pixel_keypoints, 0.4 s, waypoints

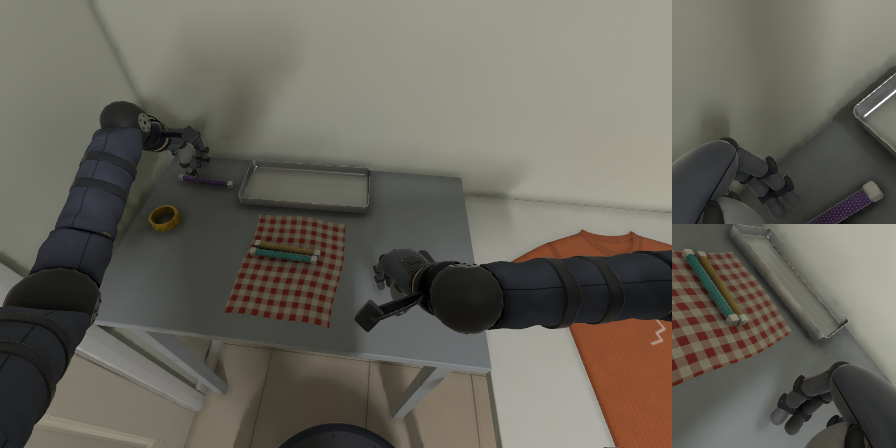R 94 122 565, 0 62 79, -28 -76 59, 34, tips 15 22 125, 23 71 125, 6 72 126, -10 40 66, -21 39 59. L -325 -131 778, 0 61 79, -17 78 -60, 19, tips 15 -30 124, 24 -64 125, 6 -64 125, -10 -41 66, -21 -39 60. Base. Camera 583, 0 -61 -79

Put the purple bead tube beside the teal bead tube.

R566549500561628496548583502t500499500i501500500m500500500r500500500l500500499 L341349506358420509364407503t500500500i501500500m500500500r500500500l500500500 B500500500
